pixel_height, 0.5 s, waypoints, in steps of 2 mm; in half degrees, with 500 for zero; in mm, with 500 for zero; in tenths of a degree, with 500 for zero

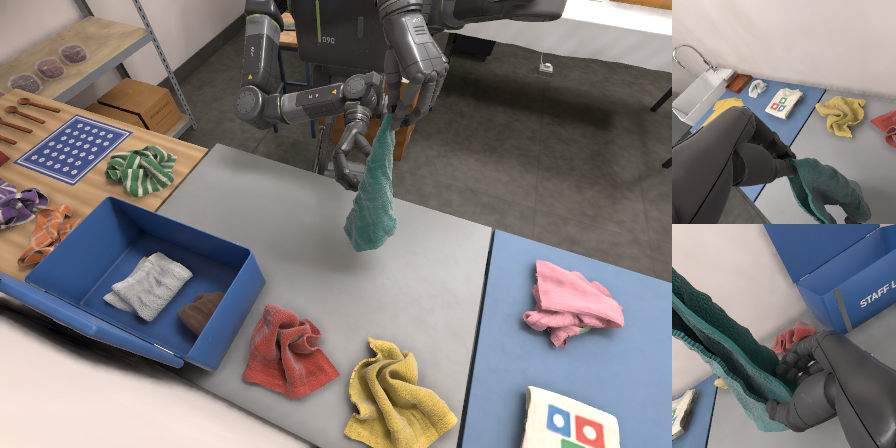R 66 531 463, 48 40 -78, -85 0 -53, 31, tips 15 24 124, 21 70 125, 4 70 125, -13 70 122, -28 72 109. L 95 326 410, -10 98 -16, -54 8 84, 0, tips 14 -40 126, 20 -53 126, 4 -51 127, -13 -47 122, -28 -49 109. Base. Camera 1514, 0 84 54, 100 0 0

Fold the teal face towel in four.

R365178492500500500501t500500500i500500500m500500500r500501500l500501500 L395118594500500500501t504471489i499518493m501508496r500499500l500500500 B500500500
